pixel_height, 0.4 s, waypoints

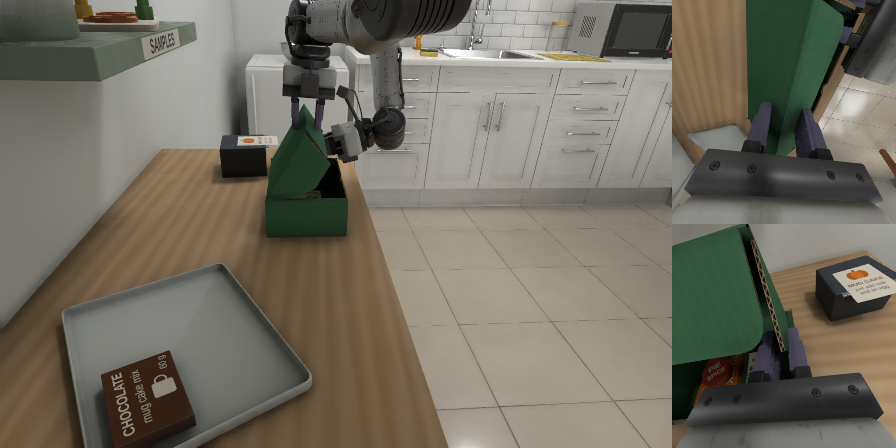R -43 296 919, -96 26 -7, -7 2 100, 14. L -51 212 817, -7 100 0, 99 7 9, 32. Base. Camera 402, 1 47 88, 100 -3 0

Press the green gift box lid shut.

R337139121500500500508 L306123186500500501498 B500500500
